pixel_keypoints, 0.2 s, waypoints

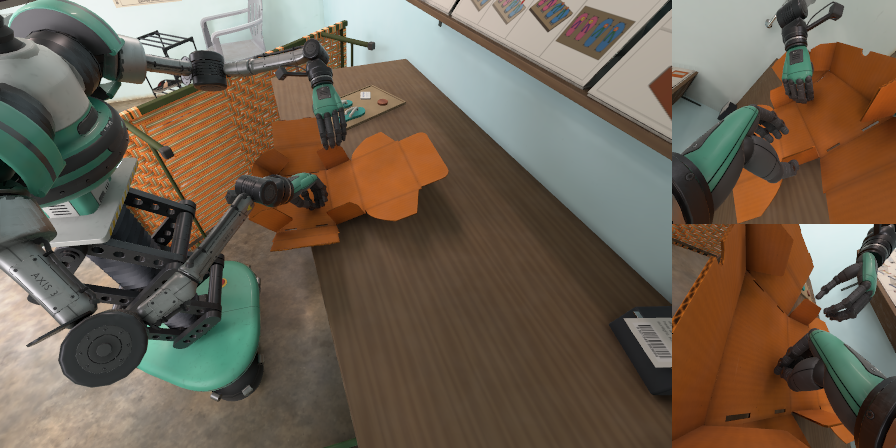R -61 -47 781, 45 54 71, 19 -83 52, 0, tips 12 49 121, 21 44 123, 3 50 125, -12 51 122, -28 53 109. L -25 -232 829, 15 77 62, -12 -61 79, 44, tips 15 -17 124, 21 -76 125, 4 -76 125, -13 -77 121, -28 -79 109. Base. Camera 1369, -4 -66 -75

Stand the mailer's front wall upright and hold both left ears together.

R451434513475482511477473511t509530481i499484491m502490494r500500500l501500500 L486308499492367500494382501t500500500i500500500m500500500r501500500l500500500 B500500500
